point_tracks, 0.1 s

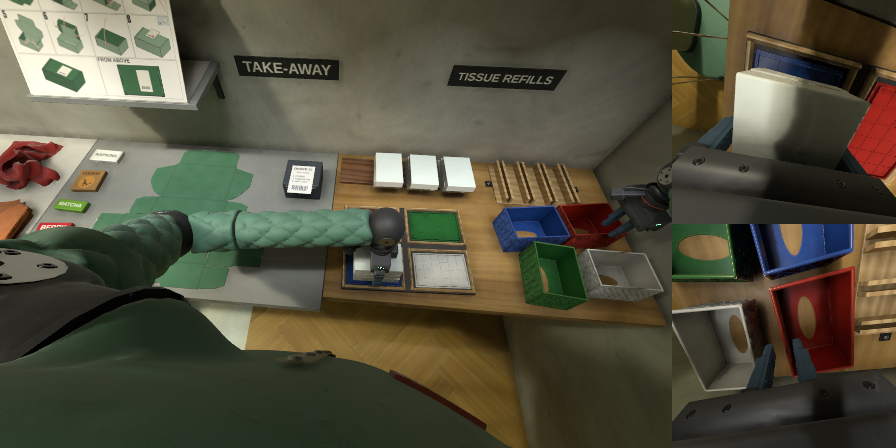R 755 10 820, 0 53 85, -4 -85 53, 26. L 114 117 857, 0 53 84, 4 -84 53, 100. Base. Camera 825, 0 -53 -85
0: (649.5, 200.8, 0.718)
1: (615.0, 233.9, 0.808)
2: (606.2, 219.6, 0.832)
10: (379.9, 243.9, 0.756)
11: (374.2, 245.2, 0.889)
12: (375.3, 283.9, 0.825)
base: (0.000, 0.000, 0.000)

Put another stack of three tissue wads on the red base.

0: (649.5, 200.7, 0.718)
1: (615.0, 233.9, 0.808)
2: (606.2, 219.6, 0.832)
10: (380.3, 242.7, 0.750)
11: (374.5, 244.3, 0.884)
12: (375.6, 283.1, 0.819)
